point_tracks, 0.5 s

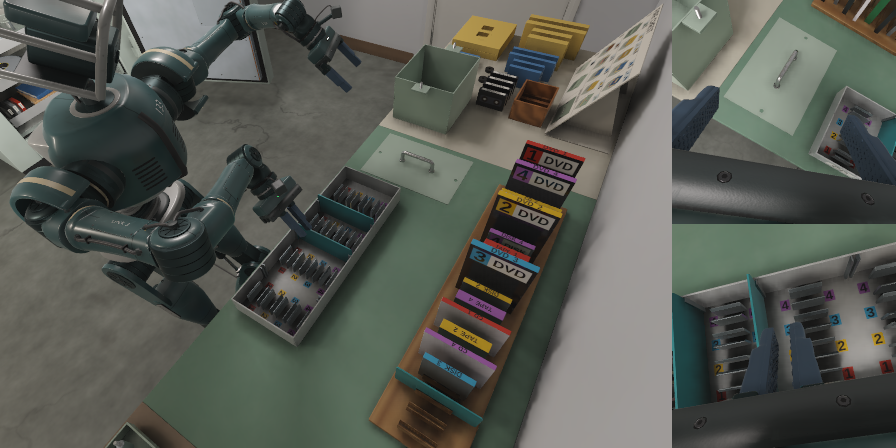R -78 12 948, 59 72 37, -54 69 -48, 13. L 41 -402 1057, 73 53 43, -24 78 -57, 110. Base. Camera 892, -7 -60 -79
0: (269.9, 190.6, 0.904)
1: (306.5, 223.2, 0.956)
2: (298.6, 232.7, 0.941)
10: (316.7, 40.0, 1.005)
11: (344.9, 87.1, 1.019)
12: (355.5, 59.5, 1.094)
base: (0.000, 0.000, 0.000)

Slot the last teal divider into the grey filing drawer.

0: (293.0, 225.1, 0.837)
1: (331.1, 258.2, 0.888)
2: (323.0, 269.0, 0.872)
10: (316.7, 40.0, 1.006)
11: (344.9, 87.0, 1.019)
12: (355.4, 59.5, 1.094)
